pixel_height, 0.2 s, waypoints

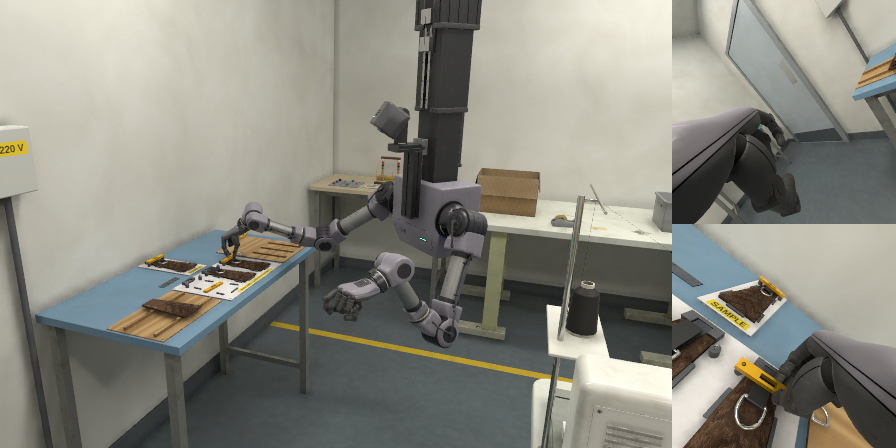R -442 745 2077, -1 100 -2, -94 -1 34, 9, tips 14 33 125, 21 57 125, 5 57 124, -12 43 56, -28 40 51. L 11 642 1279, -42 88 -21, 78 47 41, 23, tips 15 -20 108, 23 -72 109, 5 -44 74, -11 -40 66, -27 -37 60. Base. Camera 773, 0 28 96, 100 -1 0

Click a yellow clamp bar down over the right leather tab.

R231258009500500498491t509551466i498472485m500477486r500500500l500499500 L337318132500500500501t500500500m500500500r500500499l500500500 B500500500
